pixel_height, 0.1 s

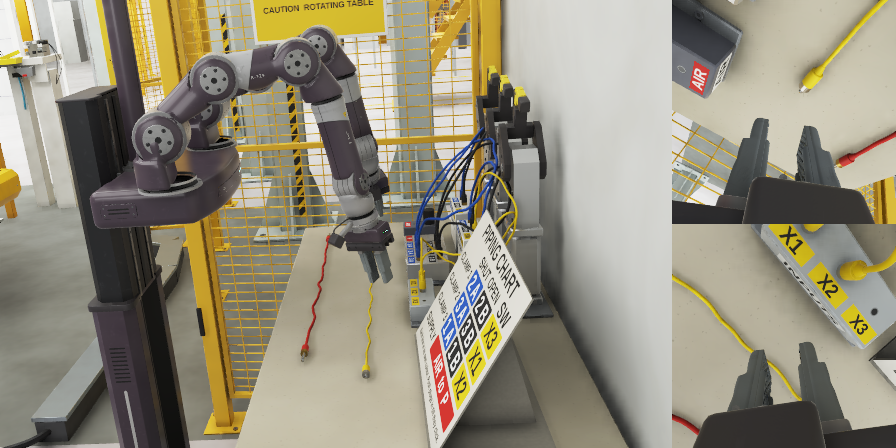R 46 609 1462, 21 98 4, 81 -15 -57, 25. L 52 589 1859, 8 91 42, -95 20 -25, 25. Base. Camera 702, -3 31 95, 100 8 0

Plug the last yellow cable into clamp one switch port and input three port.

R377283089482492503500 L371218099511510510500 B500500500
